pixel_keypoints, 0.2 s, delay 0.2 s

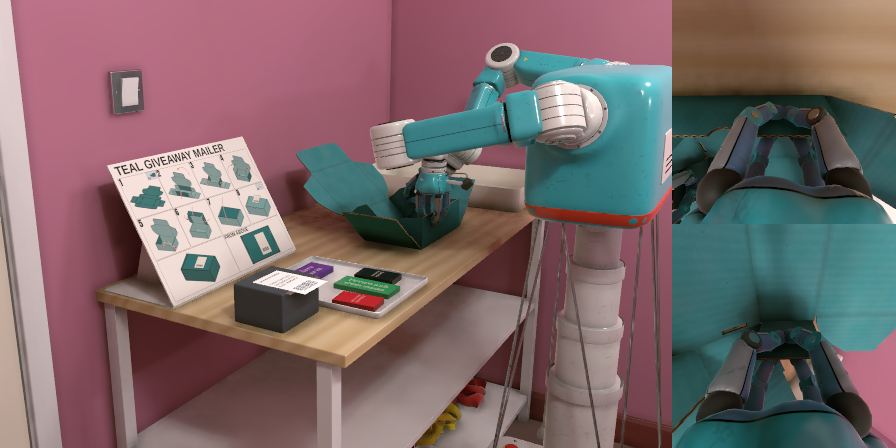R 204 -70 2004, -60 59 54, -7 -71 70, 0, tips 0 -6 122, 7 0 123, 0 7 123, -7 0 122. L 235 -5 1791, 0 96 28, 23 27 -94, 0, tips 0 7 122, 7 0 122, 0 -7 122, -7 0 123. Base. Camera 535, 0 -96 -27

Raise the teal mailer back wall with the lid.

R611430496579470498578466495t501511493i480500487m503481488r516500490 L596427500594499502593497499t499473479i461501453m498539453r540501457 B500500500
